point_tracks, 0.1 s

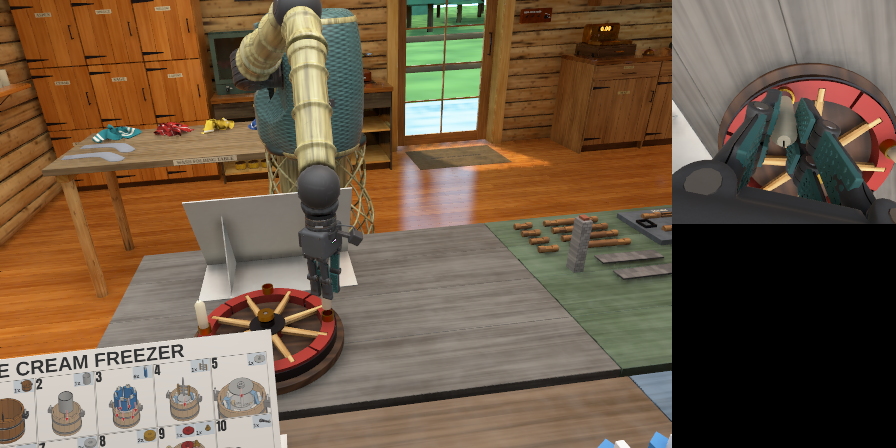R -23 135 1032, 5 90 44, -48 40 -78, 18. Base. Camera 696, -5 -90 -43
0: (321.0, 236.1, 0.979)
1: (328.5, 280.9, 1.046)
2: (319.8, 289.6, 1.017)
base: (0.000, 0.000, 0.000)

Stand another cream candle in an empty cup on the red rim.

0: (320.7, 238.5, 0.982)
1: (327.9, 283.6, 1.047)
2: (320.1, 291.4, 1.020)
